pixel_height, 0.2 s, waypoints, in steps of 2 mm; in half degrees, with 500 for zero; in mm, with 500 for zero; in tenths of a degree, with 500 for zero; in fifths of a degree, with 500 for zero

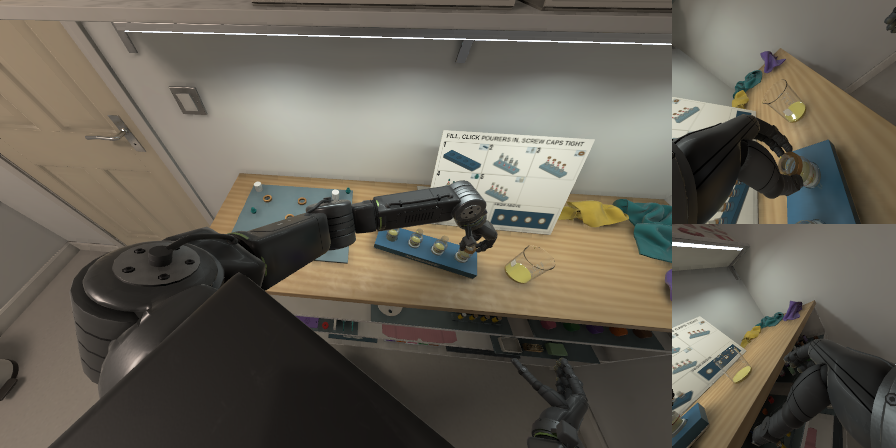R 430 555 56, 2 34 94, 100 1 -2, 81, tips 13 -10 103, 18 89 104, 4 90 105, -11 90 102, -24 88 86. L 374 532 330, 0 100 0, -100 0 -3, 30, tips 13 -17 105, 20 -59 105, 6 -60 105, -9 -36 48, -19 -35 43. Base. Head 36 52. Camera 1474, 0 79 61, 100 0 0

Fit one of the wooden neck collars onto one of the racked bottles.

R539363459500500500500t500500500m500500500l500500500 L472240485500499500508t500505500i500494500m500495500r500500501l500500501 B500500500
